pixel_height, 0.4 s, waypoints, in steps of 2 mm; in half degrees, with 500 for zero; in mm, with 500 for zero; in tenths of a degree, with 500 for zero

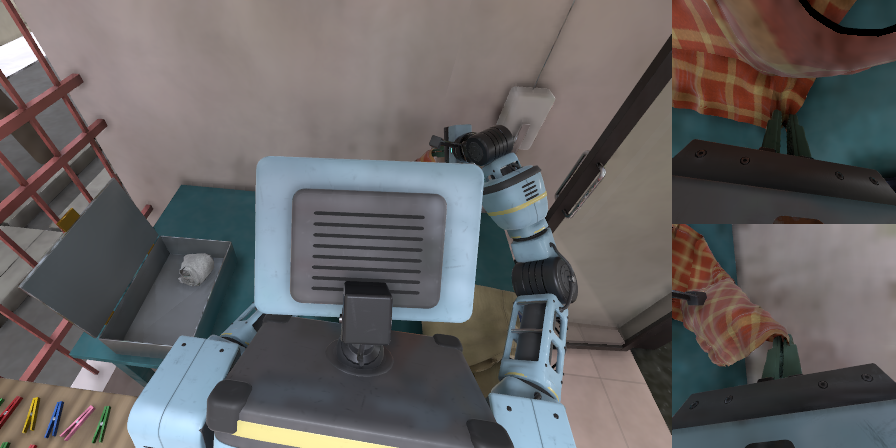R 284 530 757, -24 61 75, -10 -79 61, 2. L 183 835 655, 1 99 12, 90 4 -44, 9. Base. Camera 1569, 1 74 68, 100 -2 0

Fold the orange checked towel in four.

R436151520500500500498 L387249366500500501495
